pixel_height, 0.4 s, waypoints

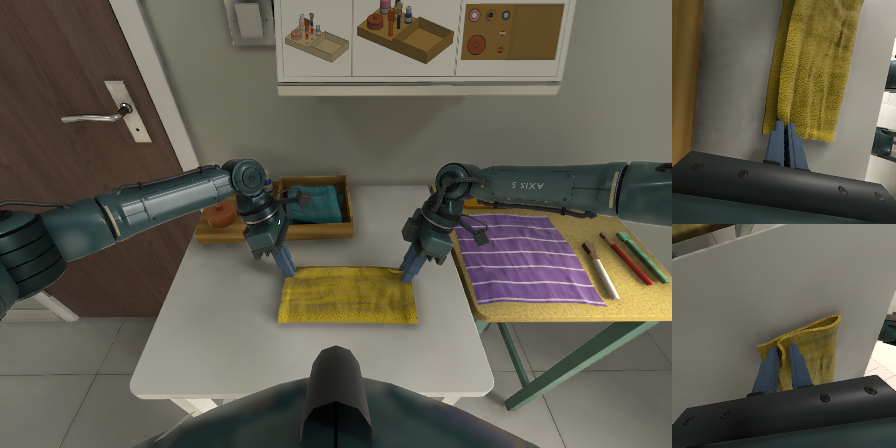R 141 508 359, -32 92 -24, -3 -26 -97, 16. L -96 509 368, 31 91 -27, -4 -27 -96, 3. Base. Head 0 46. Camera 538, 0 72 70, 100 0 0

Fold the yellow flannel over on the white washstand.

R405272030500500500519 L288269028500500500533 B501500500
